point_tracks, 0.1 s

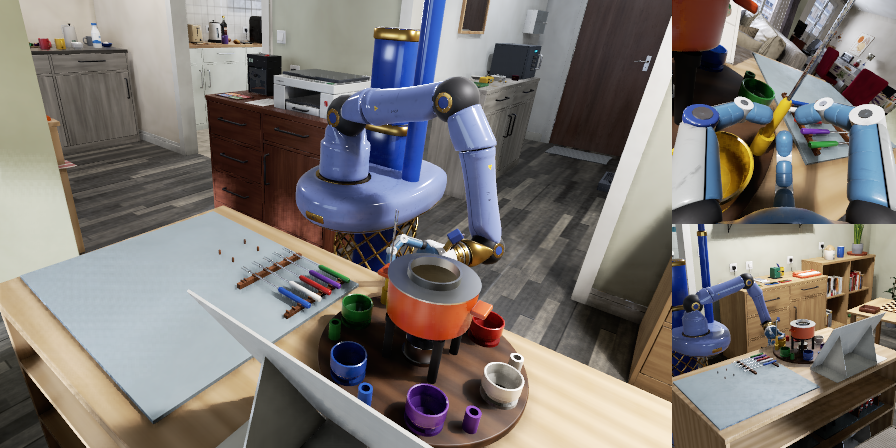R 106 96 843, -90 17 -39, -43 -38 82, 25, tips 0 -21 132, 18 10 133, -17 10 132. Base. Camera 531, 6 -90 -44
0: (437.8, 259.1, 0.891)
1: (394.9, 277.3, 0.825)
2: (382.8, 266.4, 0.862)
3: (0.000, -0.021, 0.132)
4: (0.018, 0.010, 0.133)
5: (-0.017, 0.010, 0.132)
base: (0.000, 0.000, 0.000)

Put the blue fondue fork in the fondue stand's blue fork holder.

0: (443.7, 254.0, 0.895)
1: (401.6, 272.2, 0.829)
2: (388.6, 260.9, 0.868)
3: (0.000, -0.022, 0.132)
4: (0.019, 0.011, 0.133)
5: (-0.019, 0.011, 0.132)
